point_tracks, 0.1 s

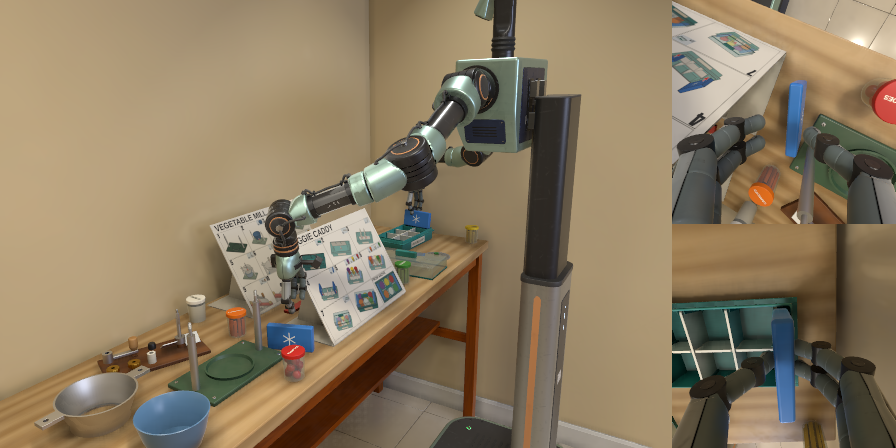R 337 -56 2297, 0 98 22, 61 -17 77, 13, tips 0 -15 144, 12 15 146, -12 15 146. L -103 191 1320, 9 87 49, -21 50 -84, 37, tips 0 28 146, 12 -26 146, -12 -26 146. Base. Camera 1520, -3 -97 -26
0: (413.9, 182.6, 2.270)
1: (410.9, 210.6, 2.284)
2: (414.7, 209.4, 2.309)
3: (0.000, -0.015, 0.144)
4: (0.012, 0.015, 0.146)
5: (-0.012, 0.015, 0.146)
10: (287.2, 259.5, 1.261)
11: (290.3, 306.8, 1.296)
12: (296.7, 292.7, 1.344)
13: (0.000, 0.028, 0.146)
14: (0.012, -0.026, 0.146)
15: (-0.012, -0.026, 0.146)
base: (0.000, 0.000, 0.000)

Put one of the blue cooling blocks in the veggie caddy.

0: (414.1, 182.8, 2.272)
1: (412.1, 210.5, 2.292)
2: (414.3, 209.8, 2.307)
3: (0.000, 0.011, 0.130)
4: (0.012, -0.006, 0.137)
5: (-0.012, -0.007, 0.136)
13: (0.000, 0.028, 0.145)
14: (0.012, -0.027, 0.146)
15: (-0.012, -0.027, 0.146)
